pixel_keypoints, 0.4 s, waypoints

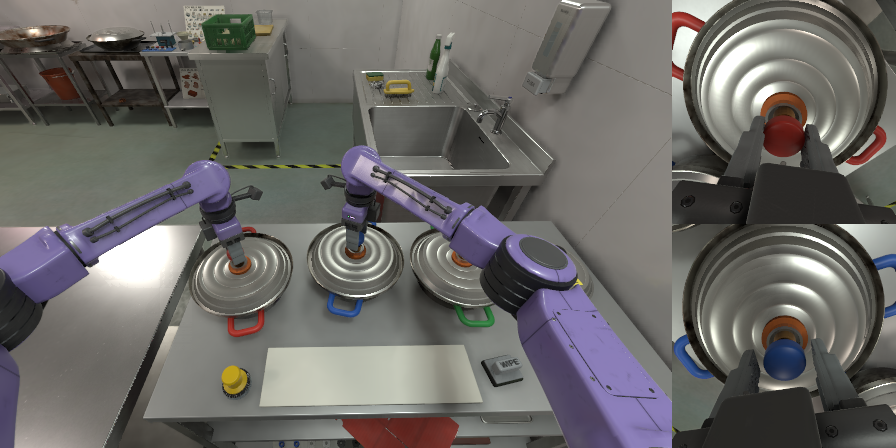R 53 32 729, 0 72 70, -40 64 -66, 54. L -243 68 695, 0 72 70, -56 -58 59, 38. Base. Camera 683, 0 -72 -70

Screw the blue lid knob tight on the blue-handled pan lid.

R522463502522514478518522527 L385482489394523497405552484 B500500500
